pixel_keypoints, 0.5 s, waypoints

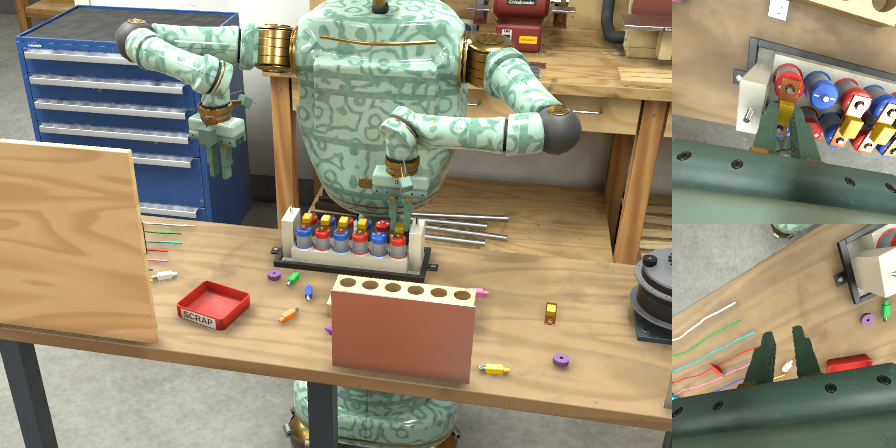R -245 -112 1735, 1 87 49, 89 21 -40, 21. L 133 0 1683, 1 87 49, -98 -10 19, 15. Base. Camera 917, -1 -87 -49

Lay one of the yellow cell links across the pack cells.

R380341500 L564420500551497501575501499
